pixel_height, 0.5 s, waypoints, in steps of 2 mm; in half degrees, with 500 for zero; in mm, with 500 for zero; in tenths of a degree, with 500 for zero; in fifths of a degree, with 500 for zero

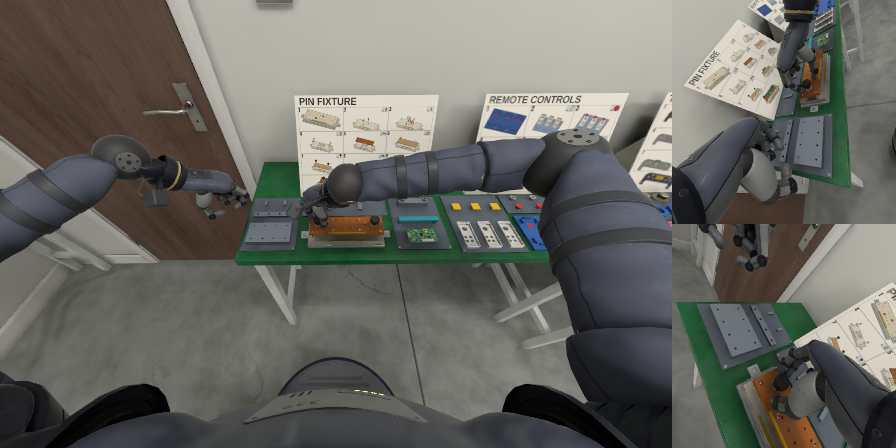R -49 469 382, 1 100 0, -56 0 83, 31, tips 15 24 124, 24 69 125, 7 69 125, -10 40 66, -21 39 60. L -262 422 368, 0 100 0, -81 1 -58, 11, tips 18 -28 106, 17 -66 108, 7 -43 74, -10 -40 66, -21 -39 59. Base. Head 0 52. Camera 1347, 0 79 62, 100 0 0

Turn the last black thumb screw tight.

R317218439499417500499t500500500i500500500m500500500r500500500l500500500 L230211463500500500501t500500500i500500500m500500500r500500500l500500500 B500500500 E499500
